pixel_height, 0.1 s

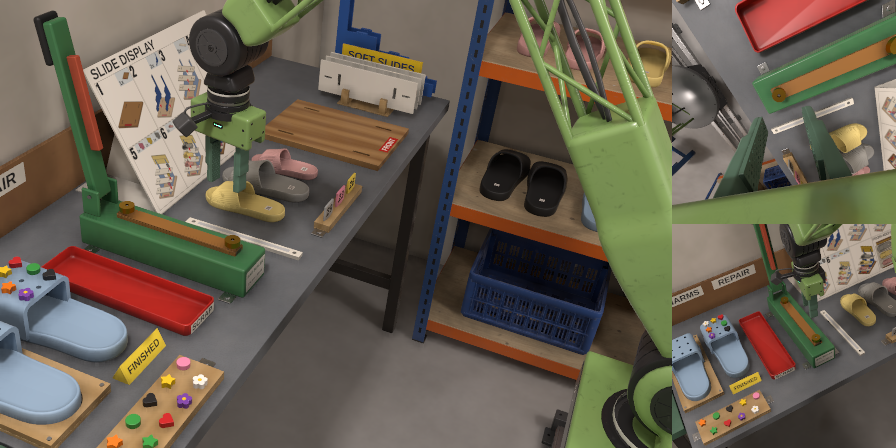R -115 645 1090, 0 100 0, -85 0 52, 42. Camera 834, 5 54 84, 100 -10 0

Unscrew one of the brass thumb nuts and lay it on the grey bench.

R227194169500536500500
